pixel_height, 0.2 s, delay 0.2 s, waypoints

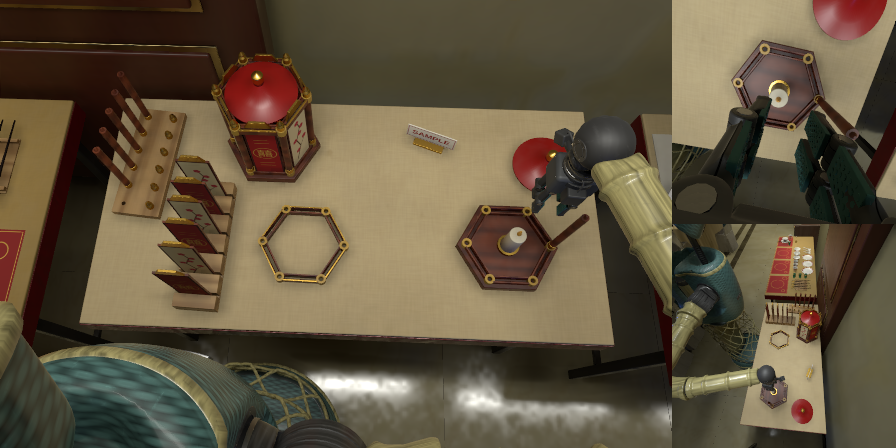R 405 964 399, 1 100 2, 99 -1 -13, 36. Base. Camera 1252, -1 94 34, 100 1 0

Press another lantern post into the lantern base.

R484187293500500501500 B500500500
